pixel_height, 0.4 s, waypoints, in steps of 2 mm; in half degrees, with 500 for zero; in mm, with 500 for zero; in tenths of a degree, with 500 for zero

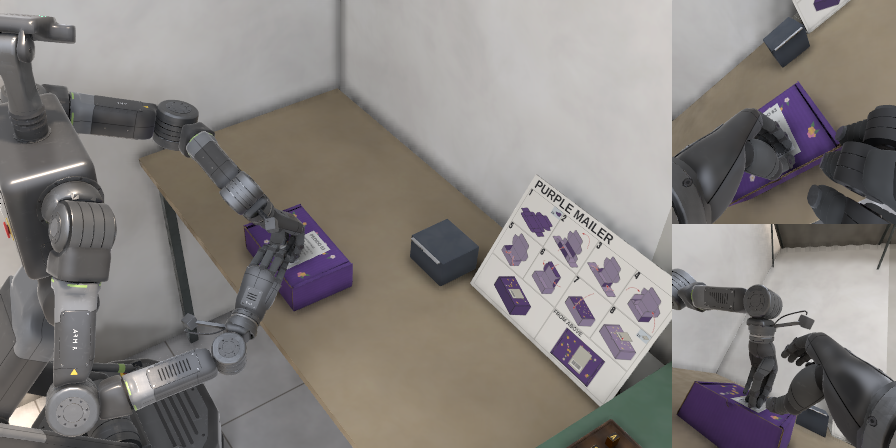R -154 1228 1228, 23 35 91, 28 -92 28, 67, tips 15 5 125, 21 88 126, 4 88 126, -12 89 122, -27 87 110. L -117 1298 1324, -7 99 -13, -85 -13 -51, 9, tips 15 -34 124, 21 -58 125, 4 -58 124, -13 -60 122, -27 -62 109. Base. Camera 2166, 0 67 74, 100 0 0

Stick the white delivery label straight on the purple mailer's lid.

R265265469500500500499t500500500i500500500m500500500r500500500l499503499 L284257434499500501507t500499500i501494501m500493503r500499500l500500500 B500500500
